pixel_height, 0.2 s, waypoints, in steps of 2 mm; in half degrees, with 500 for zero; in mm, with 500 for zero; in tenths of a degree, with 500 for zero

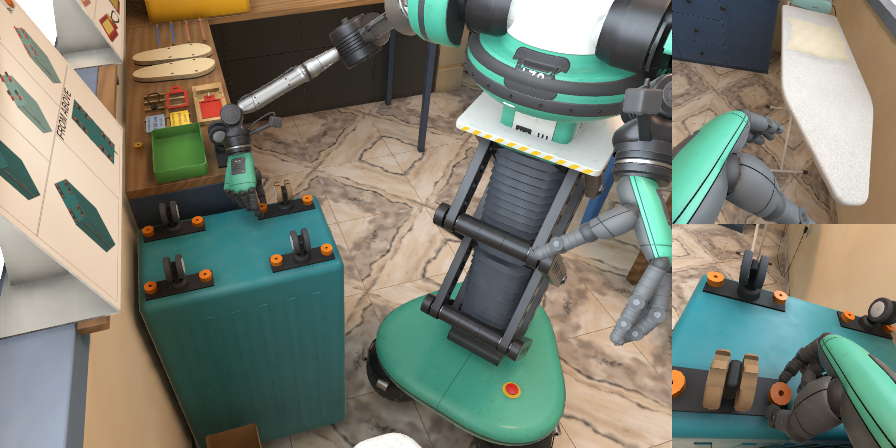R -193 838 964, 25 97 0, -6 2 -100, 16, tips 15 25 124, 15 69 125, 7 44 68, -10 41 59, -21 40 54. L 260 458 381, -67 70 -23, -51 -21 84, 96, tips 15 12 123, 21 -106 124, 4 -106 125, -13 -107 122, -28 -104 102. Base. Camera 1568, -1 68 73, 100 2 0

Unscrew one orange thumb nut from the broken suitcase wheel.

R260206366498550501497t500504500i500496500m500500506r500499506l501499505 L581290555 B500500500
